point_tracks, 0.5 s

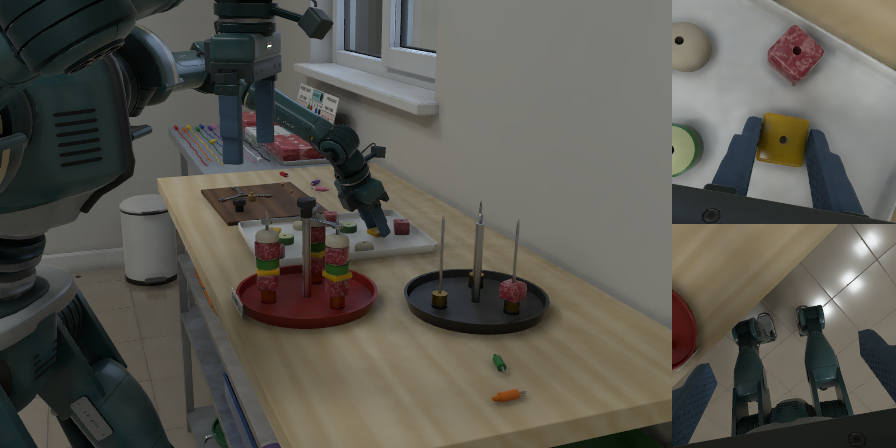R -97 -93 851, -1 95 30, -19 29 -94, 110. L 86 7 1553, 38 77 52, 55 26 -79, 35. Base. Camera 499, 0 -95 -30
0: (246.1, 31.8, 0.815)
1: (265.4, 130.9, 0.912)
2: (230.6, 152.8, 0.790)
10: (355.5, 180.1, 1.491)
11: (384.7, 229.9, 1.531)
12: (368.9, 222.9, 1.575)
base: (0.000, 0.000, 0.000)

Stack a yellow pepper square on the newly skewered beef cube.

0: (245.8, 31.7, 0.815)
1: (265.1, 130.9, 0.912)
2: (230.3, 152.8, 0.790)
10: (371.0, 156.5, 1.413)
11: (400.7, 209.1, 1.456)
12: (383.8, 203.1, 1.496)
